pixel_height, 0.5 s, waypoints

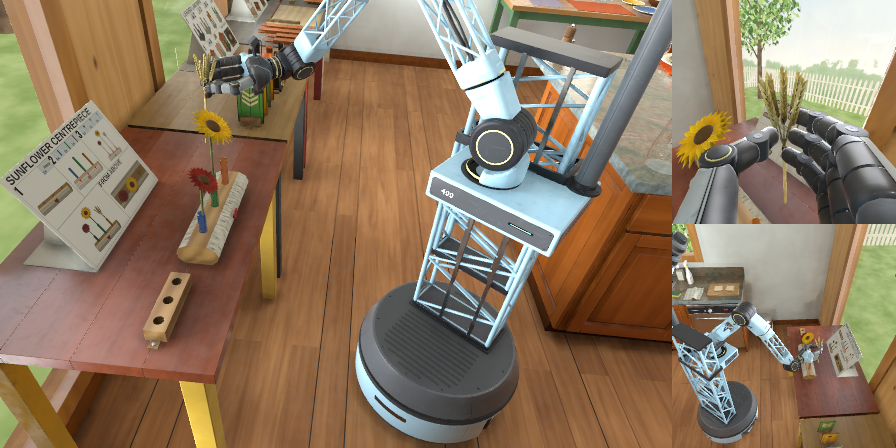R -305 523 1207, -83 8 -55, -56 -2 83, 10, tips 0 -18 175, 30 16 178, 0 15 178, -30 8 177. Base. Camera 881, 4 63 77, 100 -7 0

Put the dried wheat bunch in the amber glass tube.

R222096337498485488491t500525488i500479490m500479490r500494498 B500500500
